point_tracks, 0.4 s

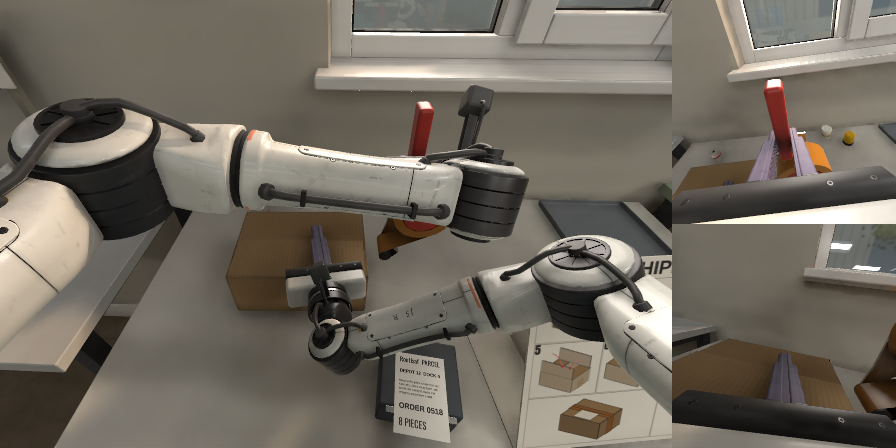R -39 18 637, -15 -59 79, 99 -11 11, 0. L 129 -101 517, 1 -30 95, 100 -1 -1, 22. Base. Head 0 43. Camera 574, 0 -73 -68
0: (323.0, 273.8, 0.542)
1: (311.0, 232.5, 0.636)
2: (320.7, 231.4, 0.638)
10: (433.4, 173.5, 0.402)
11: (425.0, 162.4, 0.516)
12: (399.8, 162.6, 0.517)
base: (0.000, 0.000, 0.000)
head: (0.000, 0.750)

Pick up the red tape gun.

0: (323.3, 277.8, 0.547)
1: (311.3, 237.8, 0.644)
2: (320.9, 236.6, 0.646)
10: (424.0, 197.7, 0.431)
11: (412.0, 182.1, 0.545)
12: (400.6, 182.2, 0.545)
